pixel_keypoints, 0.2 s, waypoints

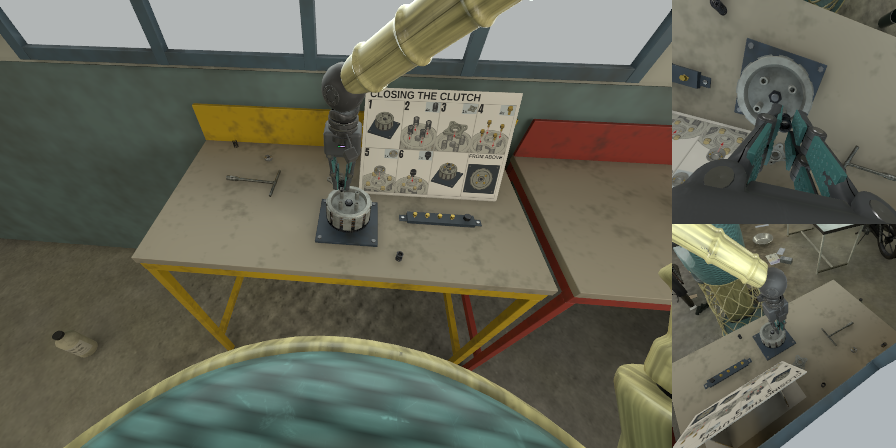R 15 -116 729, 0 63 77, -100 -7 5, 16. Base. Camera 637, 0 -63 -77

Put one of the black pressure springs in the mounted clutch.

R507374510511434509500433509 B500500500
